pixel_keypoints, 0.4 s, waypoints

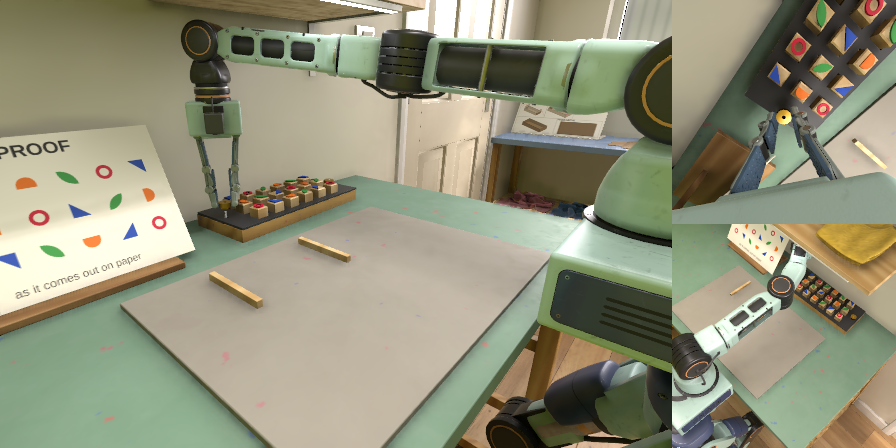R -225 -57 781, 0 93 35, 97 -8 21, 24. Base. Camera 301, 0 -93 -36

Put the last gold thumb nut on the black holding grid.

R380367499379458500396457498 B500500500
